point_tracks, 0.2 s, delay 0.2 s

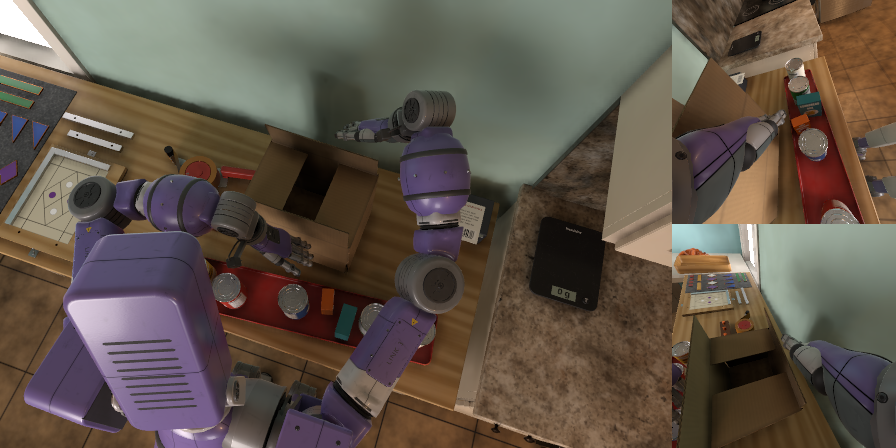R 61 -125 942, -17 69 70, -47 -68 56, 28, tips 56 104 74, 26 140 101, 4 153 102, -18 145 97. L -159 87 1011, -36 45 82, -92 -4 -39, 28, tips 56 -104 74, 27 -144 97, 4 -151 106, -17 -145 98. Base. Camera 1219, 1 -34 -94
0: (377.4, 115.1, 0.857)
1: (369.9, 170.9, 0.929)
2: (358.3, 157.1, 0.955)
3: (0.056, 0.104, 0.074)
4: (0.026, 0.140, 0.101)
5: (0.004, 0.153, 0.102)
6: (-0.018, 0.145, 0.097)
10: (278.5, 239.5, 0.913)
11: (254.3, 261.5, 1.002)
12: (275.2, 261.6, 1.020)
13: (0.056, -0.104, 0.074)
14: (0.027, -0.144, 0.097)
15: (0.004, -0.151, 0.106)
16: (-0.017, -0.145, 0.098)
base: (0.000, 0.000, 0.000)

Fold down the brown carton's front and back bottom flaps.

0: (376.7, 118.4, 0.869)
1: (369.3, 173.4, 0.940)
2: (357.8, 159.5, 0.967)
4: (0.027, 0.144, 0.096)
6: (-0.018, 0.144, 0.098)
10: (277.9, 238.3, 0.913)
11: (253.5, 260.1, 1.002)
12: (274.5, 260.5, 1.021)
13: (0.055, -0.104, 0.074)
14: (0.026, -0.144, 0.097)
15: (0.004, -0.154, 0.101)
16: (-0.018, -0.145, 0.098)
